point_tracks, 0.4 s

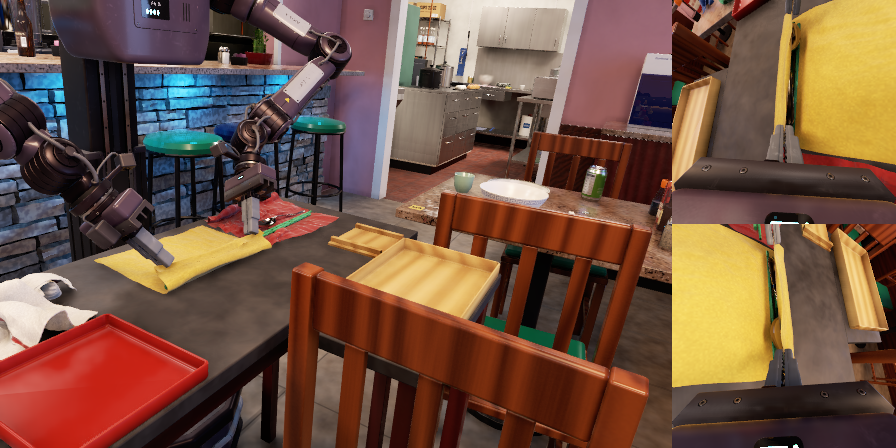R -279 57 787, 60 67 44, 76 -31 -57, 2. L -168 9 966, 9 92 -38, -77 31 56, 2. Base. Camera 379, 8 -94 -33
0: (102.7, 207.4, 0.735)
1: (158.7, 260.2, 0.794)
2: (166.2, 256.6, 0.781)
10: (248.9, 174.4, 1.012)
11: (246.5, 229.3, 0.972)
12: (253.7, 226.0, 0.960)
base: (0.000, 0.000, 0.000)

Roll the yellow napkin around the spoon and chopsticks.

0: (101.9, 207.8, 0.736)
1: (157.8, 260.7, 0.794)
2: (165.7, 256.9, 0.782)
10: (247.2, 174.8, 1.013)
11: (245.1, 229.7, 0.973)
12: (252.7, 226.1, 0.960)
